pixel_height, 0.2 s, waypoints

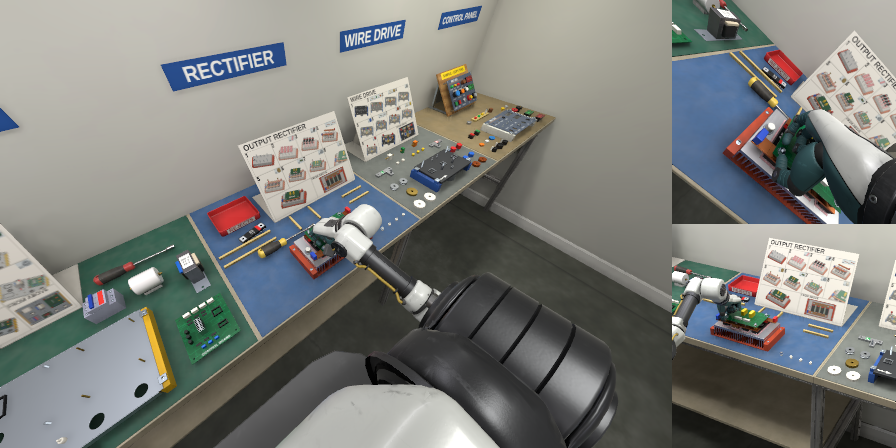R -39 617 453, -7 100 5, -77 -8 64, 7, tips 18 31 107, 20 62 108, 7 43 72, -10 42 61, -21 39 57. Base. Head -39 48. Camera 698, 0 75 67, 100 0 0

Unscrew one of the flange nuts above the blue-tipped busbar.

R324247081501546499499t500501500i498500500m500500502r499500501l500500502 B500500500
